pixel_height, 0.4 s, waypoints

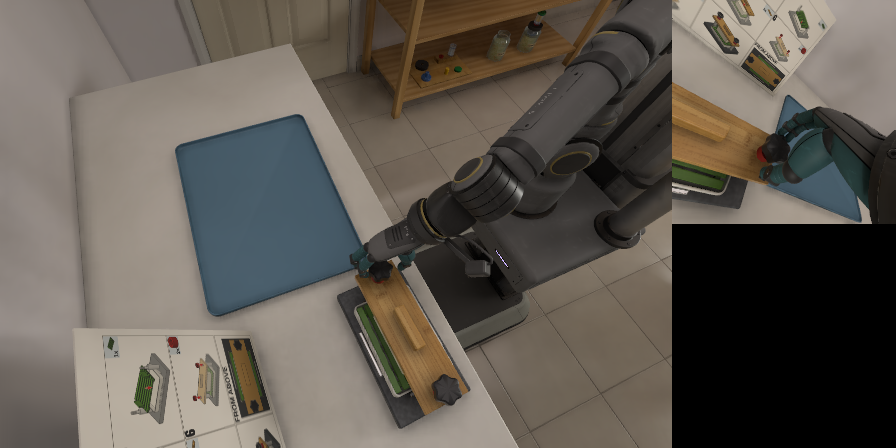R 80 543 227, 2 100 1, -99 2 -10, 48, tips 13 9 105, 20 69 105, 5 70 105. Base. Camera 674, 1 87 49, 100 -1 0

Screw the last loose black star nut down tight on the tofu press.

R380266134499426500499t499501500i500500500m500500500 B500500500
